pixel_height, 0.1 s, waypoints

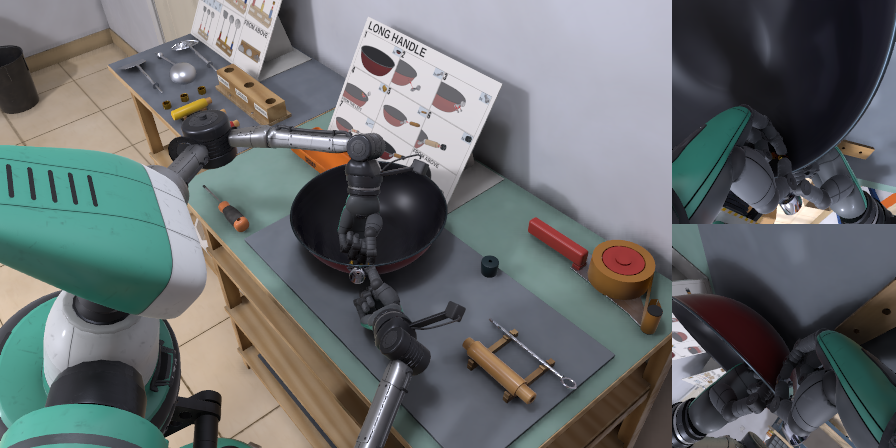R -10 868 806, -39 -28 88, 11 93 34, 0, tips 19 36 107, 20 55 109, 6 45 63, -10 43 56, -22 42 50. L -8 867 807, -3 37 -93, 15 -92 -37, 0, tips 17 -36 106, 19 -55 107, 7 -44 67, -10 -40 60, -21 -39 54. Base. Camera 952, -5 68 73, 100 8 0

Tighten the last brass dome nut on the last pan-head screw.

R367268084500500500501t501508496i501492496m500500500r500500500l500500500 L368268083499513469500t500497499i500503499m500500498r500499499l500500499 B500500500
